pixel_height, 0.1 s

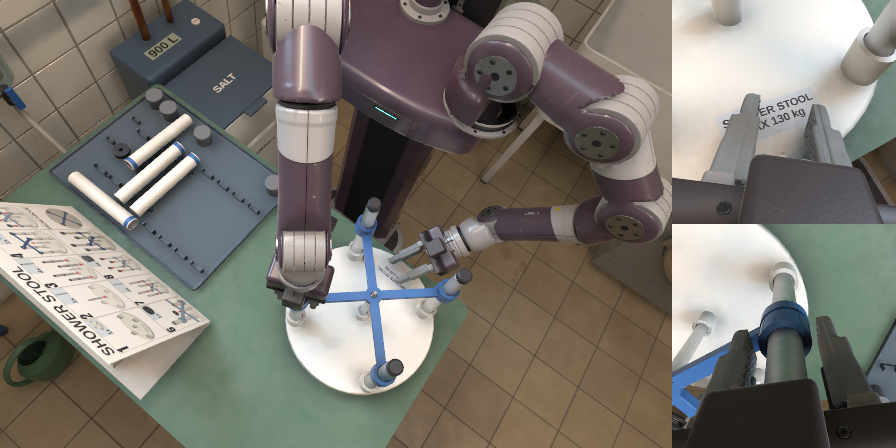R 15 763 214, 0 100 0, -97 0 25, 48. L 237 922 324, -80 53 -28, -33 0 94, 36. Base. Camera 968, 9 90 42, 99 -10 0

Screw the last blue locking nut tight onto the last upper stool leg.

R298295205500443500500 L398269042501500499500 B500500500
